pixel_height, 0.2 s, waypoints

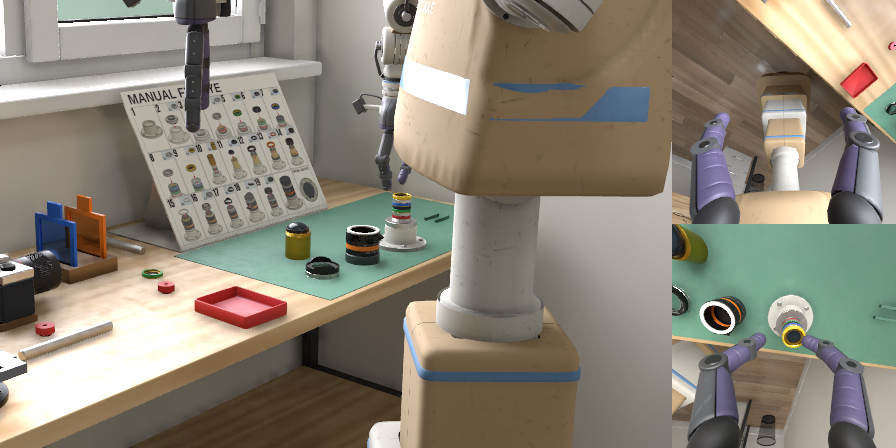R 118 421 1854, 0 100 0, 50 0 87, 41, tips 0 -29 146, 0 29 146. L -149 194 1186, 0 100 0, -5 0 100, 126, tips 0 75 146, 0 -74 147. Base. Camera 546, 1 26 96, 100 -3 0

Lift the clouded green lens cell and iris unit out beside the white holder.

R401184112500501500501t500500500i500500500 L197107351 B500500500
